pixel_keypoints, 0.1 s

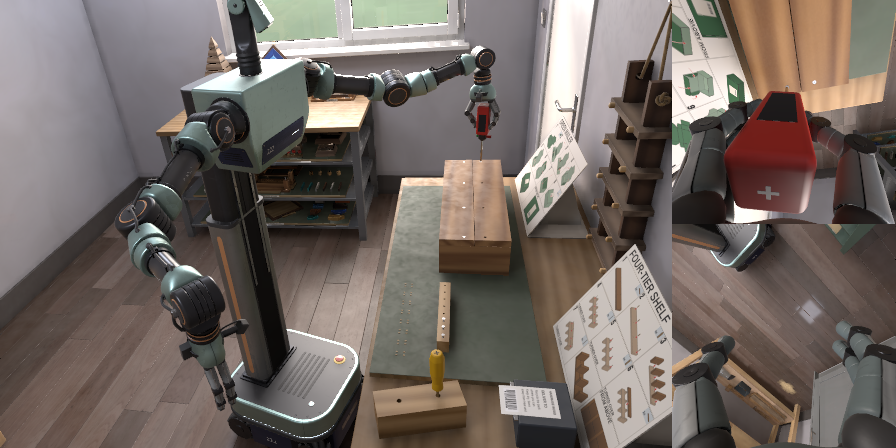R -245 298 1038, -7 72 69, 56 60 -57, 112, tips 0 -65 146, 12 65 147, -12 64 147. L 526 -358 1887, 13 88 47, -89 -11 45, 35, tips 0 24 143, 12 -28 146, -12 -28 147. Base. Camera 1784, -10 -86 -51

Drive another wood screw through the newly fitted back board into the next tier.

R368672500362687500390763500t500499500i500500500m500500500 L644296497639345495650345498t500467484i500530489m500528491 B500500500
